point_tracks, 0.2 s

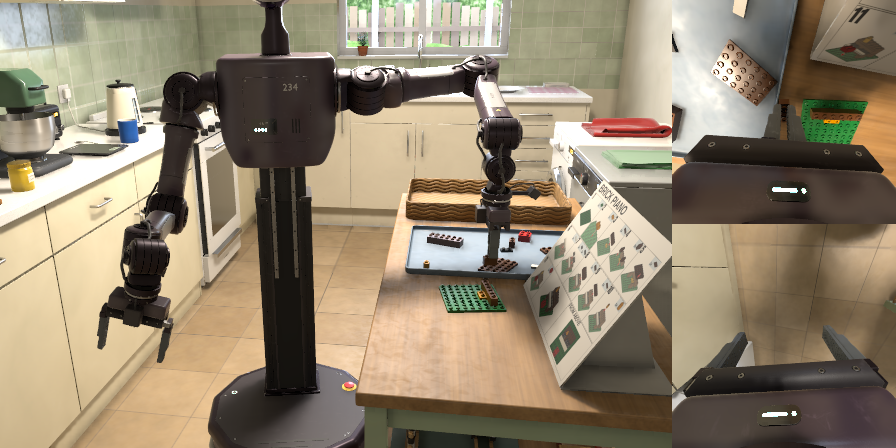R -414 253 1250, -25 92 31, 97 24 7, 110. L 374 66 1470, 2 95 33, -5 33 -94, 8. Base. Camera 623, -2 -95 -33
0: (139.9, 295.7, 1.212)
1: (98.9, 340.4, 1.245)
2: (162.5, 355.1, 1.254)
10: (495.1, 202.7, 1.431)
11: (493.0, 253.1, 1.457)
12: (490.8, 248.7, 1.483)
base: (0.000, 0.000, 0.000)

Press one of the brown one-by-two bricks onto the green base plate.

0: (139.8, 295.7, 1.212)
1: (98.9, 340.5, 1.245)
2: (162.5, 355.0, 1.254)
10: (480.4, 208.4, 1.395)
11: (478.2, 259.2, 1.425)
12: (476.5, 255.9, 1.444)
